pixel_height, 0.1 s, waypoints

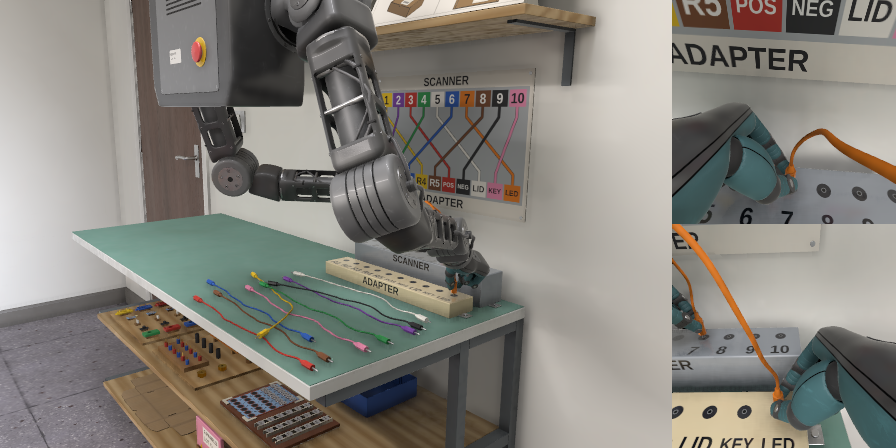R 265 382 1195, -18 82 55, 92 -6 39, 0, tips 15 38 124, 16 58 127, 6 45 63, -10 44 55. L 263 340 1368, 48 82 -30, -53 0 -85, 0, tips 15 -38 124, 16 -59 126, 6 -45 63, -10 -43 56. Base. Camera 444, 0 20 98, 100 0 0

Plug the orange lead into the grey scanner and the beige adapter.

R454283063499500500500t502518493i503481493m500500500r500499501 L440247102500500501500t501483493i503519493m500500501r500500500 B500500500
